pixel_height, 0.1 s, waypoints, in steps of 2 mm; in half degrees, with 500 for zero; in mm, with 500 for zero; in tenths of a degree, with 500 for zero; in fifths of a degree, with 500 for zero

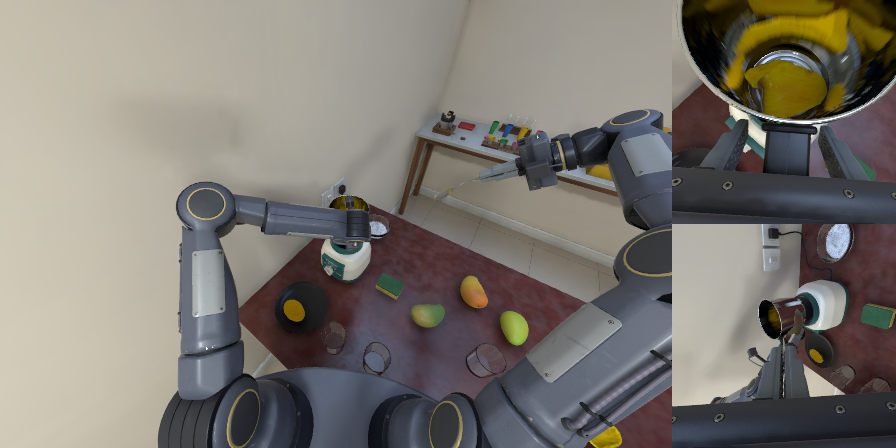R 372 319 472, -71 61 35, 54 79 -29, 2. L 44 582 495, -1 84 54, 100 0 2, 70. Base. Head 6 46. Camera 1583, 0 72 69, 100 0 0

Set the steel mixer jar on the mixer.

R485175632500500500498 L348236508501500500500 B500500500 E499500
